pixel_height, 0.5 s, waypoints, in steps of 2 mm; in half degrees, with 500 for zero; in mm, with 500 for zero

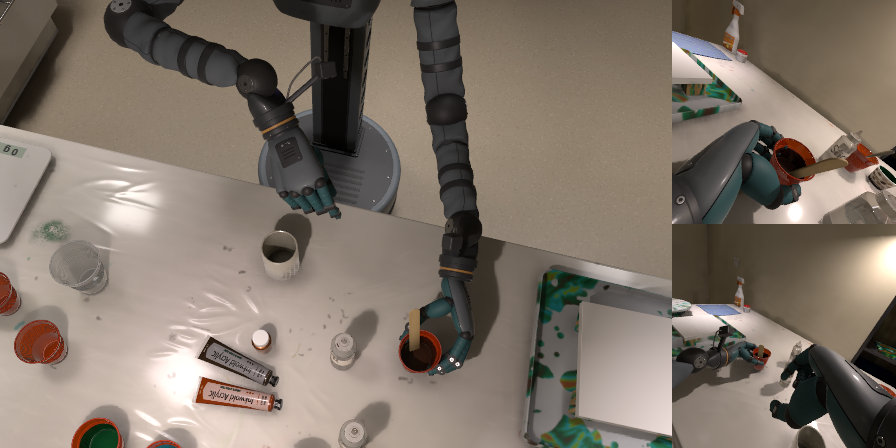R 12 841 444, 45 87 -18, 15 -27 -95, 20, tips 15 23 124, 15 71 126, 7 44 74, -10 40 66, -22 39 59. L 162 994 239, -70 44 -57, -63 -1 77, 53, tips 15 -13 124, 21 -81 125, 4 -79 125, -12 -74 122, -28 -76 110. Camera 1798, 2 90 43, 100 -2 0

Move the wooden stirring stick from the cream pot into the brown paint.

R332201478501500500501t500500500i499500500m500500500r500500500l500500500 L428366395500497500486t501493500i500504500m500501500r500496500l500496500
